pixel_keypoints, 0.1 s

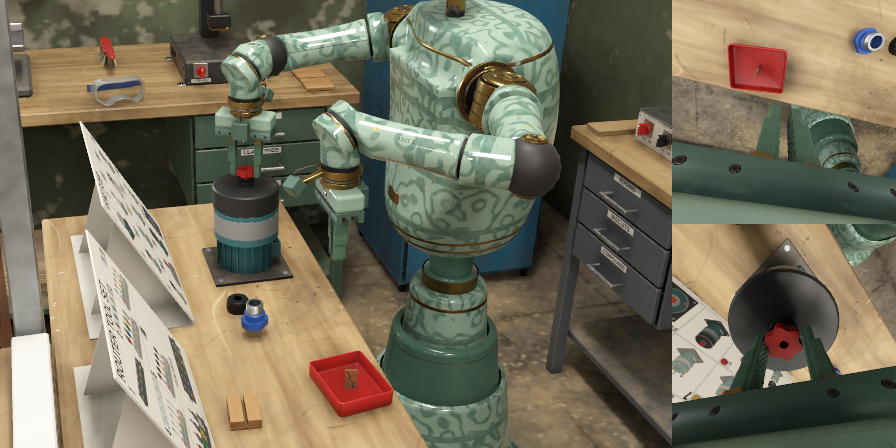R -180 -109 1914, -4 89 45, 98 12 -15, 37. L 2 42 1572, -3 89 45, -32 -43 84, 10. Base. Camera 979, 4 -89 -45

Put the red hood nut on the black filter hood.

R409334501405417500414420502 L503437500498530501504544499 B500500500
